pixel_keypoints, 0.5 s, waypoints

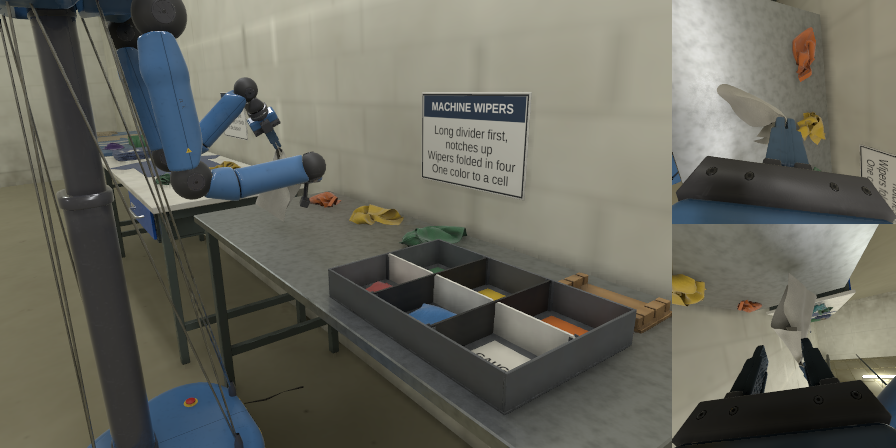R -115 -139 1527, -23 7 97, -96 12 -24, 48. L -206 -276 1682, 34 65 68, 87 -50 4, 2. Base. Camera 512, -5 -96 -29

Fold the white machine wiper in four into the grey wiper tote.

L424338500441378500438381500 B500500500
